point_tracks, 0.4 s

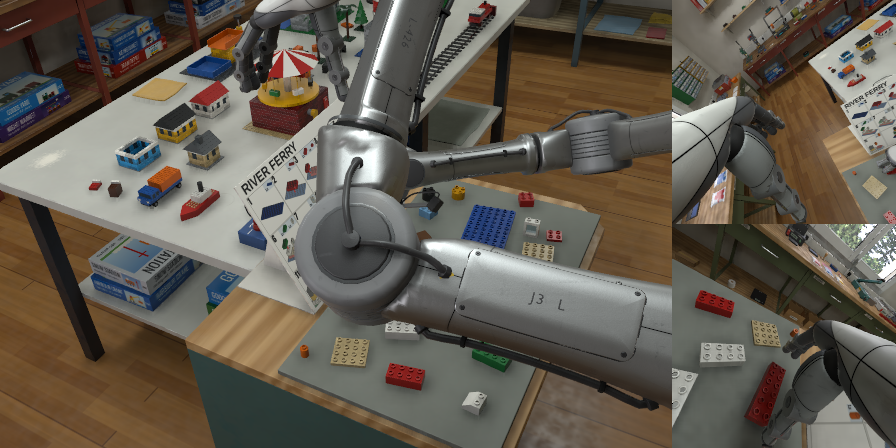R 69 114 1305, 7 80 60, -70 46 -54, 104, tips 9 -10 133, 26 112 135, 7 113 135, -11 44 72. L -42 -174 828, 7 80 60, 90 21 -37, 104, tips 9 10 133, 25 -112 135, 6 -113 135, -11 -113 131. Base. Camera 957, -6 -80 -60
0: (368.5, 233.0, 1.233)
1: (391.8, 266.3, 1.338)
2: (348.5, 299.2, 1.271)
3: (0.009, -0.010, 0.133)
4: (0.026, 0.112, 0.135)
5: (0.007, 0.113, 0.135)
6: (-0.011, 0.044, 0.072)
10: (289.9, -18.6, 0.756)
11: (346.3, 87.5, 0.805)
12: (256.6, 74.5, 0.851)
13: (0.009, 0.010, 0.133)
14: (0.025, -0.112, 0.135)
15: (0.006, -0.113, 0.135)
16: (-0.011, -0.113, 0.131)
base: (0.000, 0.000, 0.000)

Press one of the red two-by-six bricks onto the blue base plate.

0: (367.5, 235.1, 1.234)
1: (390.9, 268.2, 1.340)
2: (347.6, 301.1, 1.273)
10: (290.0, -18.6, 0.756)
11: (346.5, 87.5, 0.805)
12: (256.6, 74.4, 0.851)
